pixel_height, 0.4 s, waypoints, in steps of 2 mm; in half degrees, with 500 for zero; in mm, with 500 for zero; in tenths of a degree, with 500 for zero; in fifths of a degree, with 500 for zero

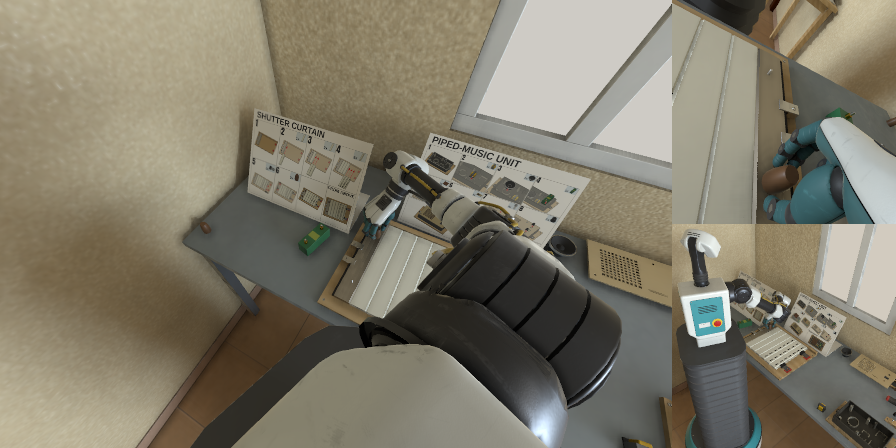R 130 712 484, -1 100 1, -80 0 -60, 29, tips 15 25 125, 24 69 125, 6 69 125, -10 41 66, -22 39 59. Base. Head -42 54. Camera 1542, 0 81 58, 100 0 0

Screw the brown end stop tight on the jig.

R376230415498449498501t500498500i501499501m500499500r500500500l500500500 B500500500
